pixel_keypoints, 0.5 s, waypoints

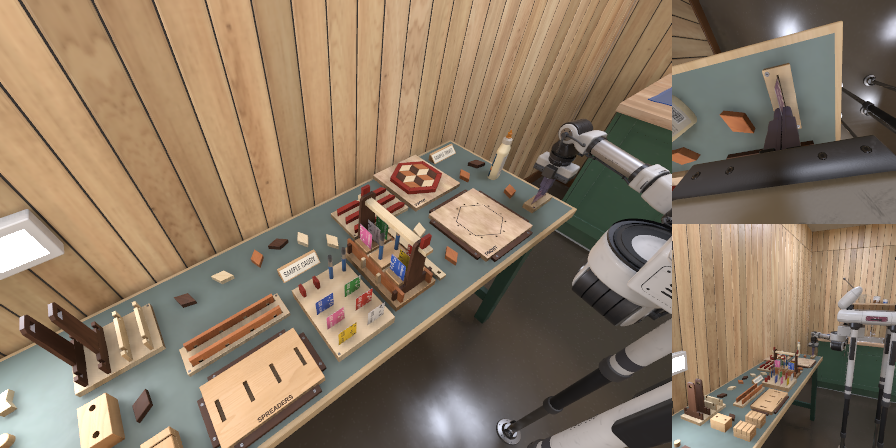R 713 -116 1107, 4 69 72, 58 57 -58, 0. Base. Camera 809, -4 -69 -72

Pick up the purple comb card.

R718401468697444470707447472 B500500500
